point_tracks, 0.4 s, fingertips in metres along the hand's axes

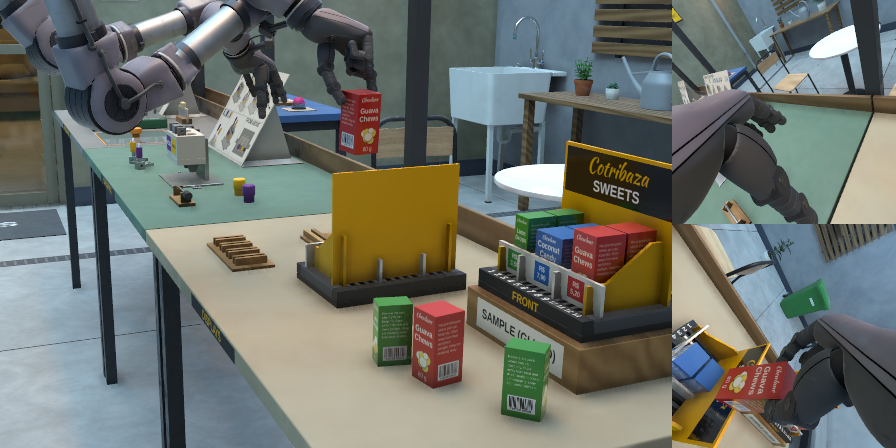R 33 -203 1338, 24 96 -13, 89 -17 42, 25, tips 14 19 124, 23 72 126, 5 45 63, -12 42 56, -28 39 51. L -139 -253 1814, 19 91 36, -25 40 -88, 96, tips 15 12 123, 26 -105 124, 5 -106 125, -16 -106 122, -40 -102 103. Base. Camera 460, 1 -97 -25
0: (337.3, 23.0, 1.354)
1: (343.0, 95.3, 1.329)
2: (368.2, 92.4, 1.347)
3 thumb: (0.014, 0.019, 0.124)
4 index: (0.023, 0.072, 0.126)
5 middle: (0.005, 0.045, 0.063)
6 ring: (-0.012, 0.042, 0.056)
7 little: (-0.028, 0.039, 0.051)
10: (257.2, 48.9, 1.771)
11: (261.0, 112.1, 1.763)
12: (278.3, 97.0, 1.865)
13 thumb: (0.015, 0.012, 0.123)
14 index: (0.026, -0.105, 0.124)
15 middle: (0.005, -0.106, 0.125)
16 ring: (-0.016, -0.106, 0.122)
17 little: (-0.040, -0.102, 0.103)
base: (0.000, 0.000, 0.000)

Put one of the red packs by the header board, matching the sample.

0: (333.8, 77.9, 1.395)
1: (339.1, 148.4, 1.370)
2: (356.5, 146.5, 1.379)
3 thumb: (0.017, 0.032, 0.122)
4 index: (0.022, 0.060, 0.123)
6 ring: (-0.012, 0.043, 0.056)
7 little: (-0.027, 0.040, 0.051)
10: (257.1, 48.9, 1.771)
11: (260.8, 112.1, 1.763)
12: (278.2, 97.0, 1.865)
base: (0.000, 0.000, 0.001)
